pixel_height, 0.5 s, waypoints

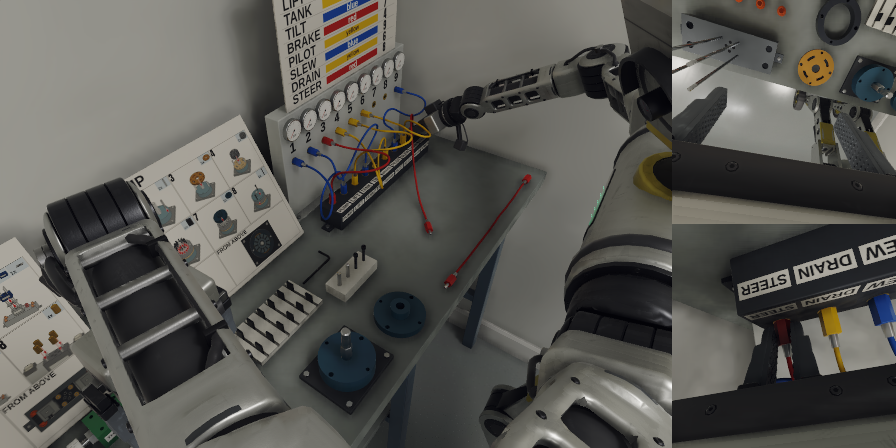R 191 665 1120, -57 64 51, -67 -1 -74, 15. L -167 418 233, 0 100 0, 57 0 82, 110. Base. Camera 735, -3 67 74, 100 4 0

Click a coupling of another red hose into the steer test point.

R416127078498500498515 L183385317 B500500500
